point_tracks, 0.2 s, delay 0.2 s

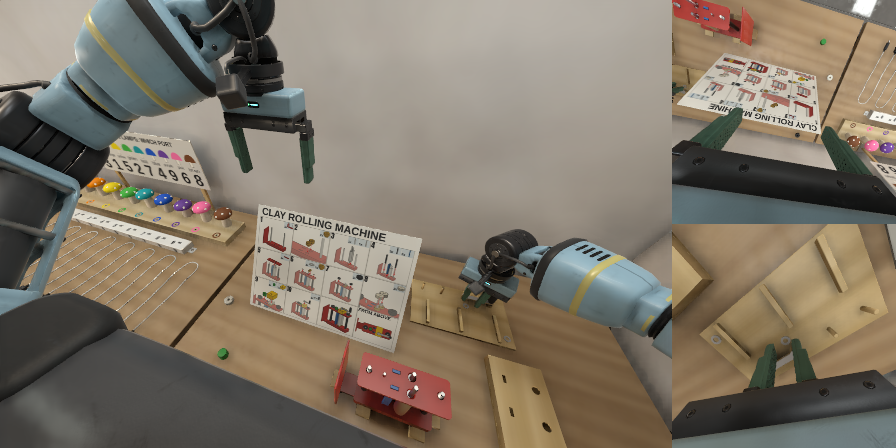R 375 208 618, 0 75 66, -77 -42 48, 22. L -103 -94 387, 0 76 65, -95 -20 24, 110. Base. Camera 616, 0 -76 -65
0: (490.8, 271.9, 0.539)
1: (479.2, 302.9, 0.608)
2: (462.9, 294.0, 0.628)
10: (259.8, 88.7, 0.309)
11: (243.0, 163.2, 0.403)
12: (309.9, 174.1, 0.372)
base: (0.000, 0.000, 0.000)

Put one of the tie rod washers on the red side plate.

0: (486.7, 277.2, 0.555)
1: (475.5, 306.9, 0.624)
2: (459.7, 297.9, 0.644)
10: (259.8, 88.7, 0.309)
11: (243.0, 163.2, 0.403)
12: (309.8, 174.1, 0.372)
